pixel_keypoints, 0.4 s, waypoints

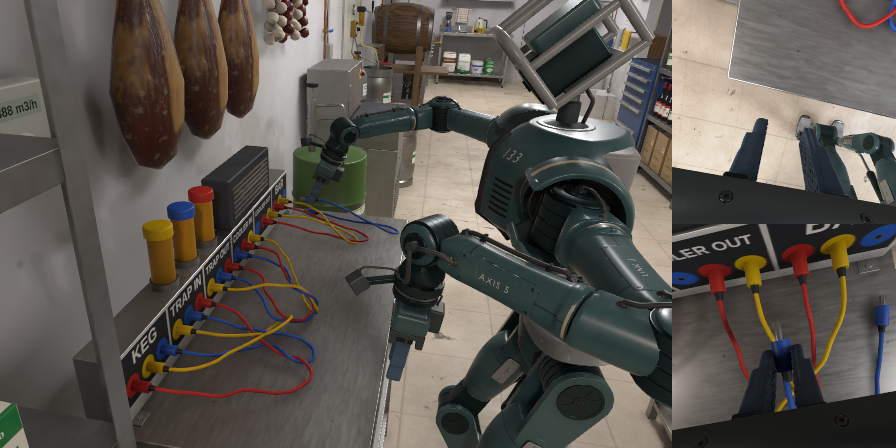R -65 -74 1442, -42 81 42, 14 -40 91, 16. L 89 206 771, -17 89 43, 18 -41 90, 32. Base. Camera 647, 3 -91 -42

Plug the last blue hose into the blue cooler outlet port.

R481425440463485448464481438 L577605500 B500500500
